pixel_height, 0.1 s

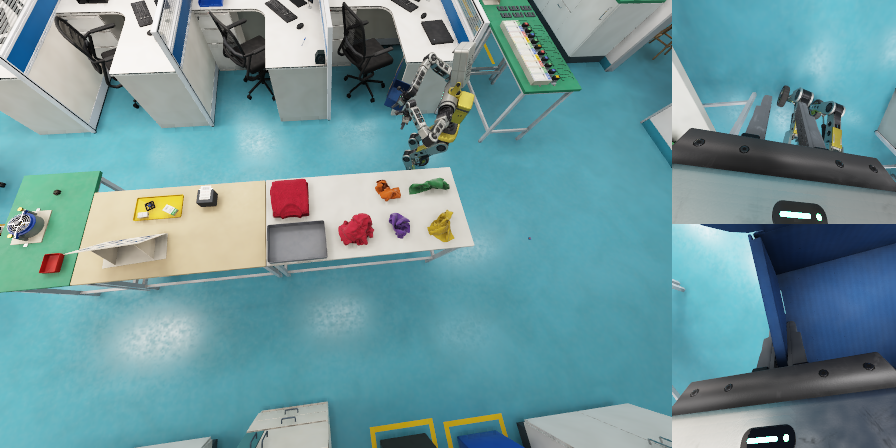R 549 1515 1632, -46 86 20, 41 0 91, 9. L 589 1478 1383, 0 100 0, 21 0 98, 32. Base. Camera 1682, 3 94 34, 100 -4 0

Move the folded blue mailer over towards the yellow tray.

R392105166500500500498 L401125203500500500500 B539501508
